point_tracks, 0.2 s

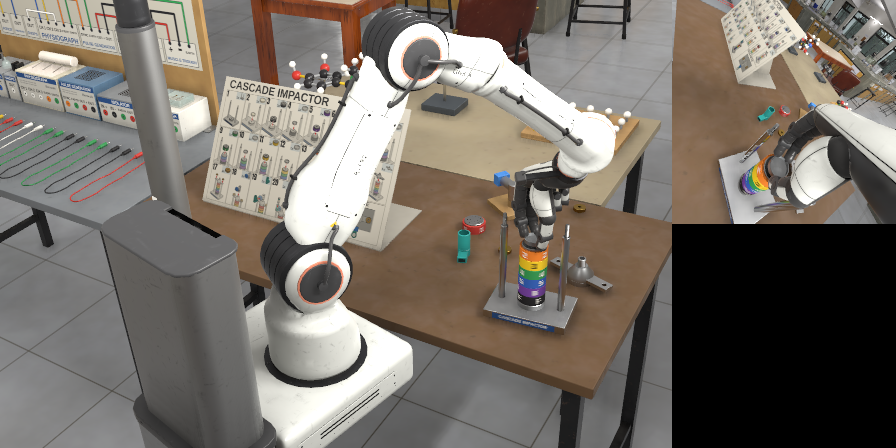R 395 20 1631, 7 85 52, -21 -49 84, 32, tips 21 38 177, 34 91 178, 9 92 178, -14 59 85, -30 57 77. Base. Camera 1083, -7 -85 -52
0: (537.4, 179.7, 1.569)
1: (539.7, 239.7, 1.609)
2: (528.8, 226.5, 1.653)
3: (0.021, 0.038, 0.177)
4: (0.034, 0.091, 0.178)
5: (0.009, 0.092, 0.178)
6: (-0.014, 0.059, 0.085)
7: (-0.030, 0.057, 0.077)
base: (0.000, 0.000, 0.000)

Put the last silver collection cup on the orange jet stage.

0: (537.3, 179.6, 1.568)
1: (538.1, 237.6, 1.615)
2: (530.3, 228.2, 1.646)
3: (0.022, 0.044, 0.176)
4: (0.033, 0.087, 0.177)
5: (0.009, 0.090, 0.178)
7: (-0.030, 0.058, 0.077)
